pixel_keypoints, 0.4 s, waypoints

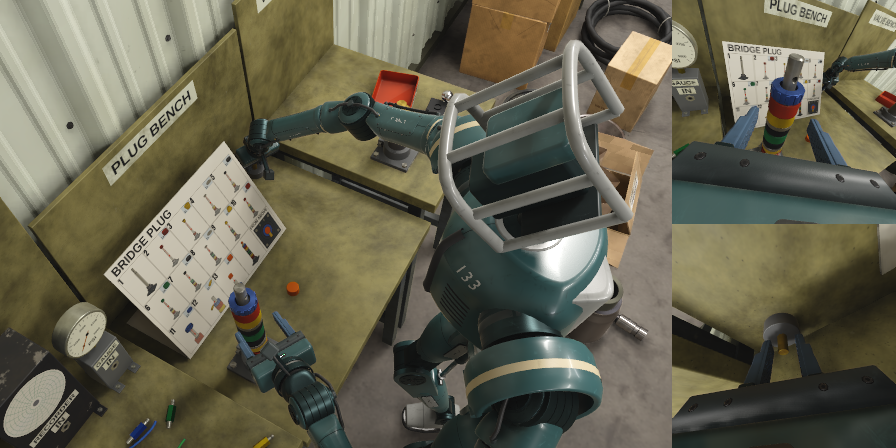R -231 -170 1673, -22 26 94, -81 49 -32, 31. L -144 198 1117, -50 -47 73, 85 -44 30, 68. Base. Camera 1299, -1 -58 -81

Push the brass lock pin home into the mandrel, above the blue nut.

R422385501421407498415412504 L451716500 B500500500
